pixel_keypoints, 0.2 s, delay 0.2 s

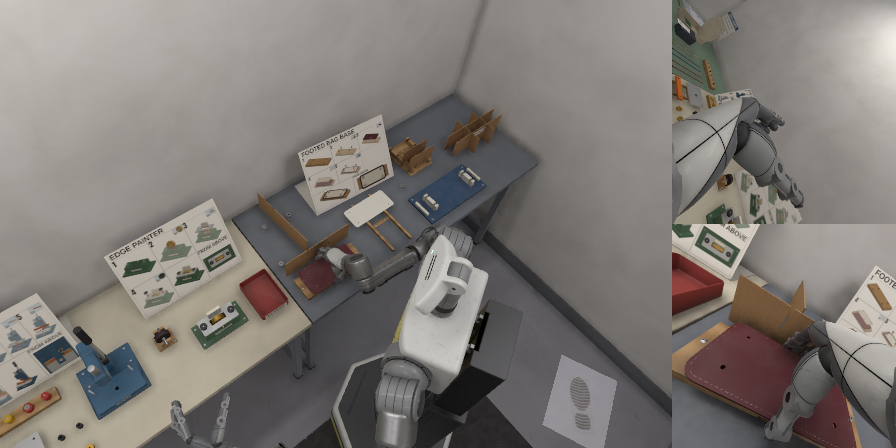R -33 178 1918, -20 50 84, -59 -75 30, 104, tips 8 -17 128, 25 114 134, 7 113 135, -11 113 132. L -331 438 1187, -18 -91 37, 98 -14 12, 104, tips 9 10 133, 25 -112 135, 7 -113 135, -11 -113 131. Base. Camera 1735, 4 -54 -84

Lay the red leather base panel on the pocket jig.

R497545500500583500482547500t500499500i500501500m500501500r500501500 L369842500391756500340770500 B500500500
